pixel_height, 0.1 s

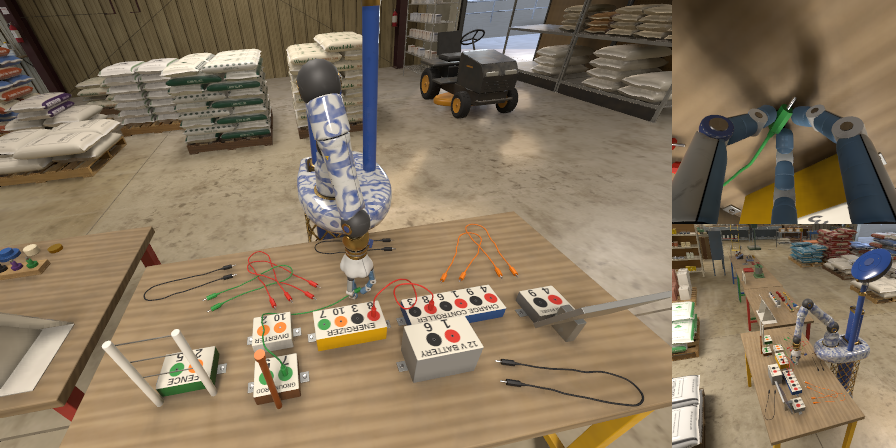R 23 698 605, 0 100 0, 53 0 -85, 17, tips 0 -17 148, 13 9 147, -14 9 147. Base. Camera 714, -3 60 80, 100 6 0

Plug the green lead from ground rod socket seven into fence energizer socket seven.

R356289014500500500483t500507495i493493494m509493493 B500500500
